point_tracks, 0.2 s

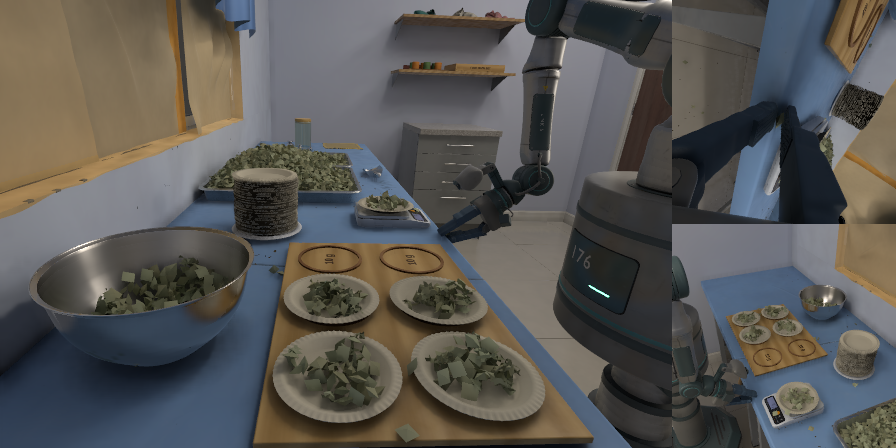R 278 22 968, -84 53 15, -55 -78 -30, 10. Base. Camera 342, 3 -94 -33
0: (484.9, 206.7, 0.950)
1: (445.8, 236.1, 0.972)
2: (440.5, 227.1, 0.963)
base: (0.000, 0.000, 0.000)

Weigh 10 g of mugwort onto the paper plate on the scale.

0: (485.7, 206.8, 0.949)
1: (446.2, 235.5, 0.971)
2: (441.7, 227.9, 0.964)
